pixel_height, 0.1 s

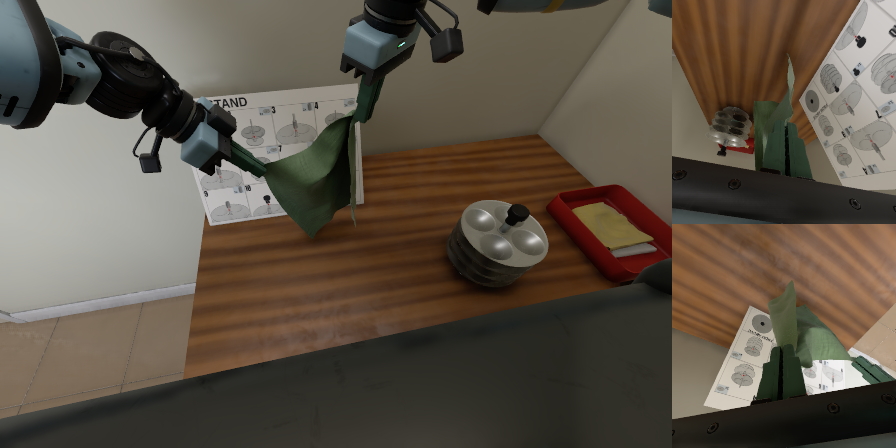R 44 227 389, -15 99 9, -59 -2 -81, 2. L -140 316 358, 56 81 16, -26 -1 97, 2. Base. Camera 566, 0 80 60, 100 0 0

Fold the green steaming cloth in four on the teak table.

R363116331501483501502 L250165258498502509498
